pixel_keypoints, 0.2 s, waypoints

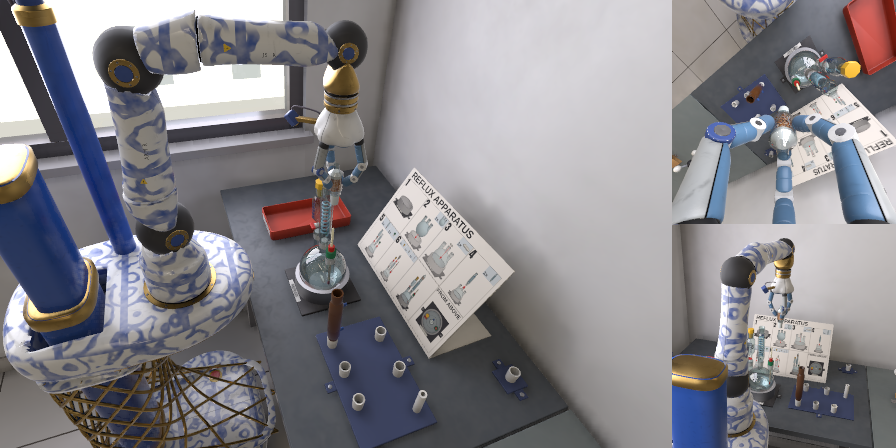R 0 -92 803, -5 76 65, 68 -45 58, 24, tips 0 -21 146, 17 10 146, -17 10 146. Camera 881, 7 -75 -65

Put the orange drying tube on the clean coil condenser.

R500316536490402540501396527t500510496i487491493m512493495
